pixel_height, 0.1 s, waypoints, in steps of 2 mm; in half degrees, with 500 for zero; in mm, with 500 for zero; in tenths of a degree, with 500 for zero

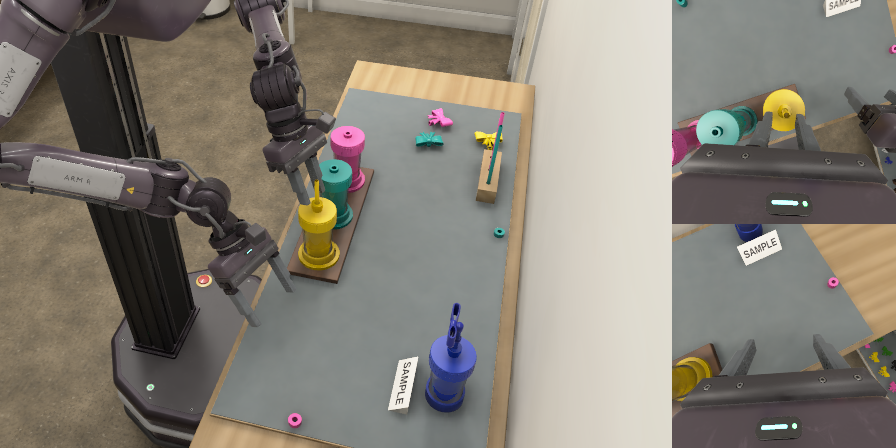R -106 928 733, 46 82 -34, -59 -1 -81, 83. L -41 841 920, 28 94 -22, -61 0 -79, 33. Base. Camera 1823, 0 71 71, 100 -1 0

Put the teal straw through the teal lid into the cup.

R270301448500500500500 L316154506501500501500 B500500500
